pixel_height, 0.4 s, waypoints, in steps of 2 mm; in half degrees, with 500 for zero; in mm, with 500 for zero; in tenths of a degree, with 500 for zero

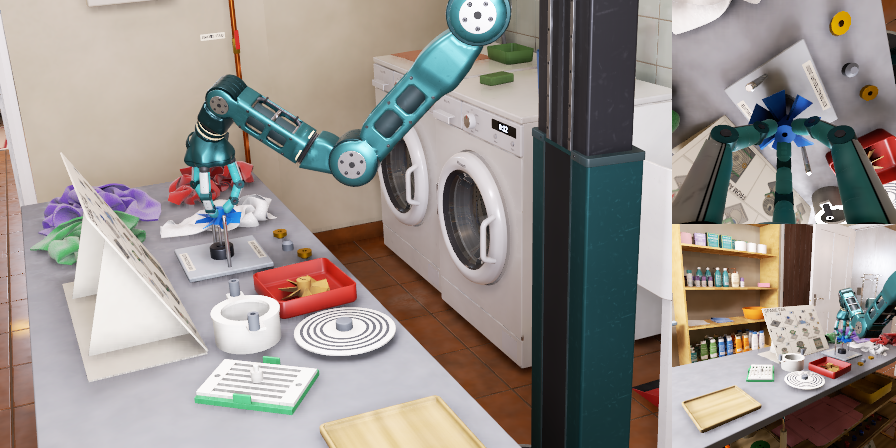R -278 578 1700, 0 100 1, 76 0 -65, 19, tips 0 -18 151, 16 9 152, -15 8 152. Base. Camera 1514, -2 35 94, 100 7 0

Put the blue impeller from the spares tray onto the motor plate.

R216207467500500500485t501511495i485491492m515493492 B500500500
